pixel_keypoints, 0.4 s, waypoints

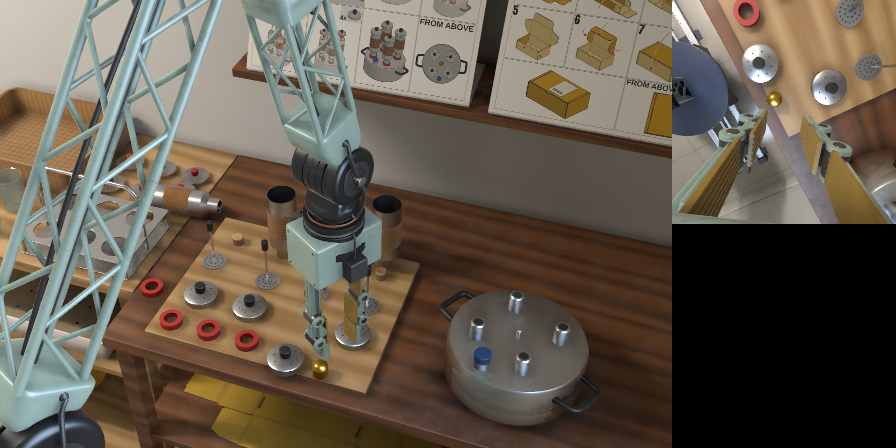R 1 180 1383, 2 77 64, 81 -39 44, 50. Camera 1145, 0 -76 -64

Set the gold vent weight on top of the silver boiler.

R481601517466692515499662517
